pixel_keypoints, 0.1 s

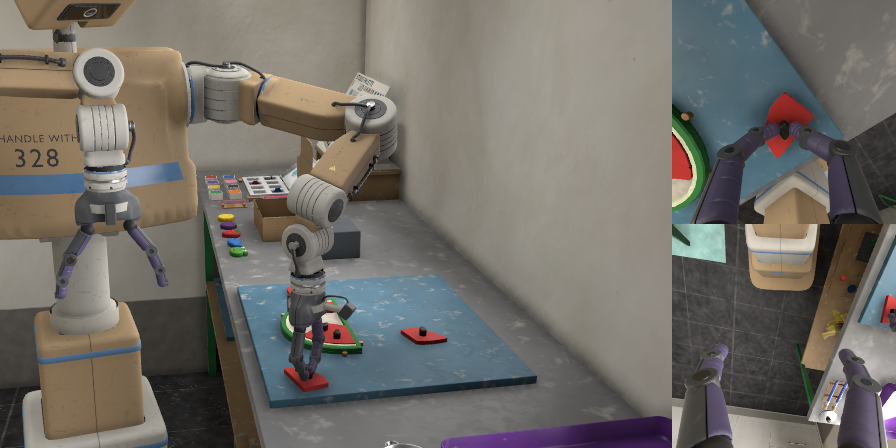R -333 89 1237, -1 96 29, 93 -9 35, 126, tips 0 -74 146, 0 74 147. L -49 251 1435, -1 96 29, -42 26 -87, 9, tips 0 13 145, 0 -12 146. Base. Camera 693, 1 -96 -29

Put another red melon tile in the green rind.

R272472500227596500326579500 L472602499469702501474694496t500485493i500523488 B500500500
